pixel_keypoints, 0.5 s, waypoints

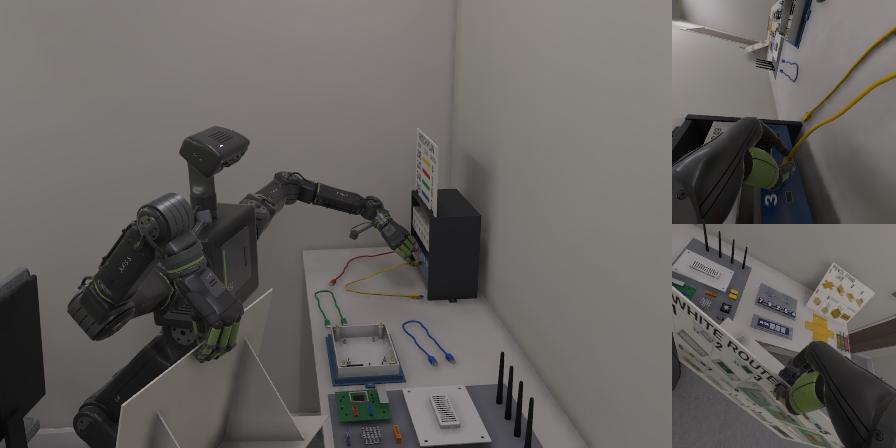R -198 196 1096, -24 89 38, 93 33 -17, 0, tips 15 37 124, 20 49 125, 4 49 123, -12 46 121, -28 48 109. L 240 119 2227, 66 73 19, -7 -19 98, 0, tips 17 -38 123, 17 -60 126, 7 -45 62, -10 -43 55, -22 -42 51. Base. Camera 905, -2 -95 -32

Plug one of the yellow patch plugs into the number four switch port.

R388585500t498524489i499484492m500497499r501496498l500500500 L546514499570553501571556497t500489496i501514495m500500500r500500500l500500500 B500500500
